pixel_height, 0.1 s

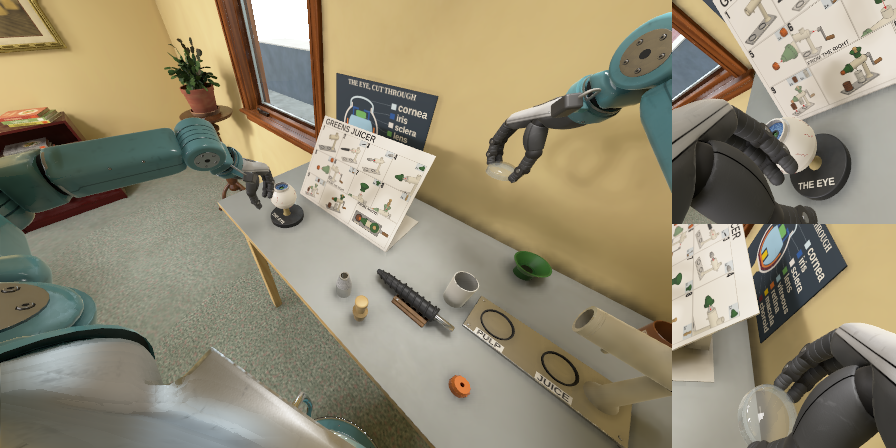R 335 231 399, 0 100 -1, -8 1 100, 48, tips 15 14 124, 21 78 125, 4 77 125. L -195 371 476, -1 100 1, -29 0 -96, 32, tips 15 -23 125, 21 -70 125, 4 -70 125. Base. Camera 544, 0 70 71, 100 0 0

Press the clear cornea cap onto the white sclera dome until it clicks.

R503165313500500500485t500506499i500495499m500499500 L262198172t500501500i500500500m500500500 B507545569
